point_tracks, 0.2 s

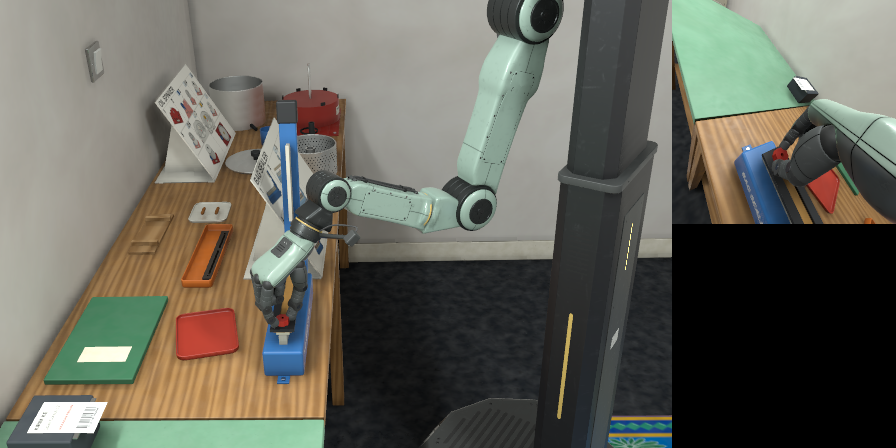R -105 181 1450, 0 90 44, -83 25 -50, 7, tips 19 38 148, 21 75 149, 8 53 85, -13 49 75. Base. Camera 941, -4 -89 -46
0: (279.1, 261.7, 1.397)
1: (287.2, 313.1, 1.457)
2: (275.3, 317.4, 1.443)
3: (0.019, 0.038, 0.148)
4: (0.021, 0.075, 0.149)
5: (0.008, 0.053, 0.085)
6: (-0.013, 0.049, 0.075)
base: (0.000, 0.000, 0.000)

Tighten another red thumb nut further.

0: (278.8, 262.1, 1.397)
1: (285.7, 314.3, 1.454)
2: (276.1, 316.6, 1.446)
3: (0.023, 0.072, 0.133)
4: (0.027, 0.042, 0.135)
5: (0.008, 0.053, 0.081)
6: (-0.013, 0.049, 0.072)
